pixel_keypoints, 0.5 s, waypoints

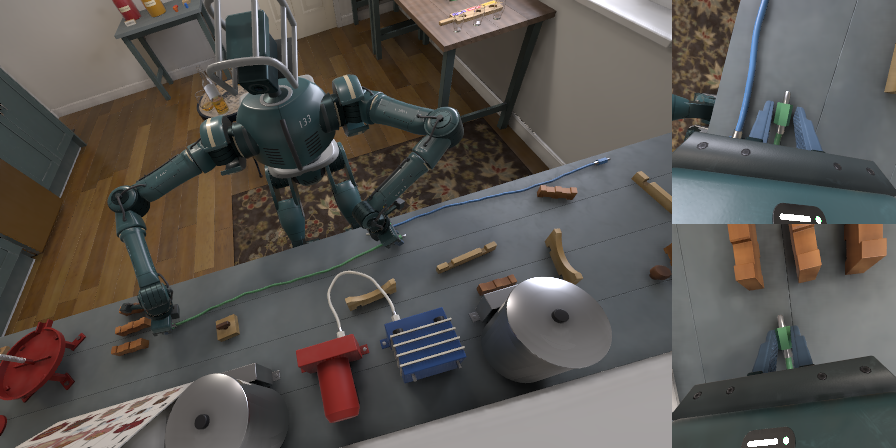R -538 329 961, -23 65 73, -31 -75 58, 19. L 200 45 983, 56 34 75, 30 76 -57, 29. Base. Camera 880, -19 -55 -82

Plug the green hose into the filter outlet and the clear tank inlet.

R324626493331654500331646488 L543499493561521502559513485 B500500500
